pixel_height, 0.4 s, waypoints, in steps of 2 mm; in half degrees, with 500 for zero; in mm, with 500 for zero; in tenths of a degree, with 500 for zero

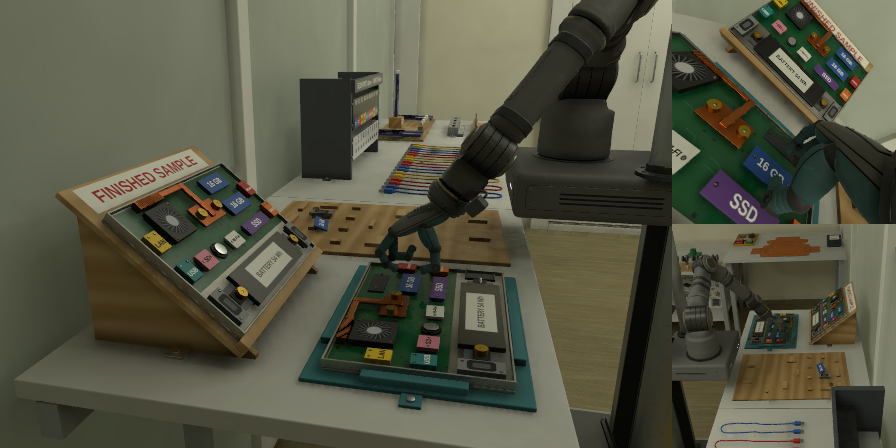R 108 328 793, 0 100 -6, -96 1 27, 20, tips 14 17 90, 14 61 91, 5 37 61. Base. Camera 1124, 0 30 95, 100 1 0

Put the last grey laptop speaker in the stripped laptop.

R378233413501546500501t500500500i500500500m500499501 B500500500
